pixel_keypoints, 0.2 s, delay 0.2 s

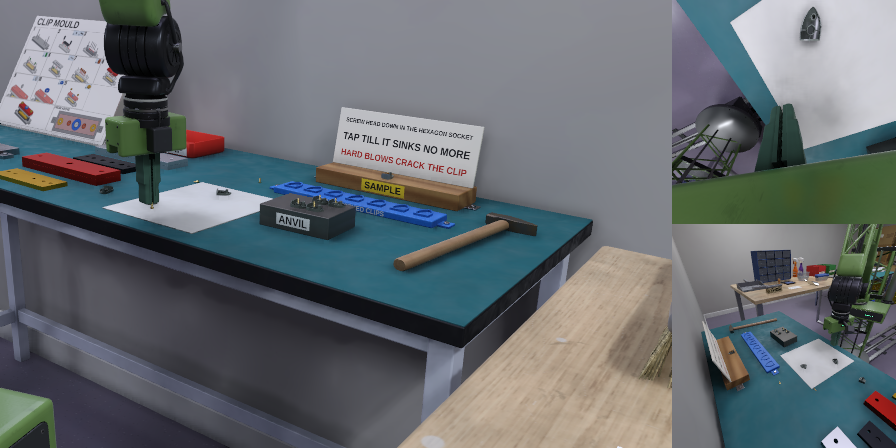R -289 -28 1105, -5 95 30, 70 -18 69, 1. Camera 338, 5 -95 -30

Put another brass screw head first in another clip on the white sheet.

R312348530309461533320458526
